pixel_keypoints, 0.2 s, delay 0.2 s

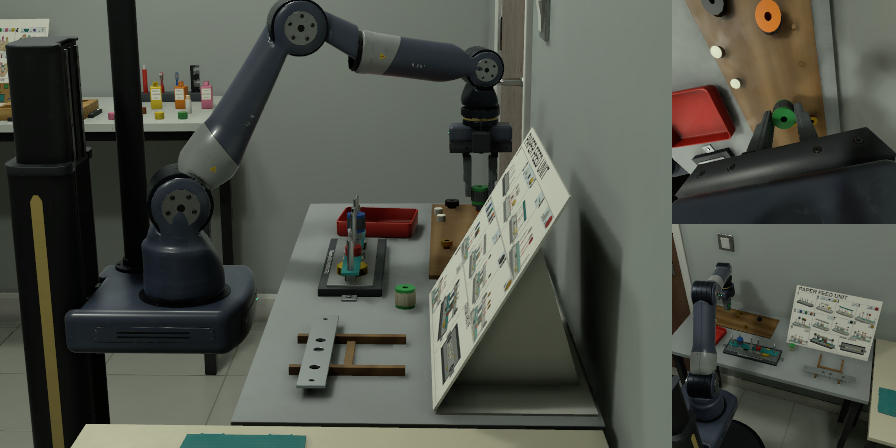R 263 -63 2050, 3 96 27, 100 -1 -8, 31. Base. Camera 570, -2 -96 -27

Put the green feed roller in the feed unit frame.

R599331458594431458606431459 B500500500
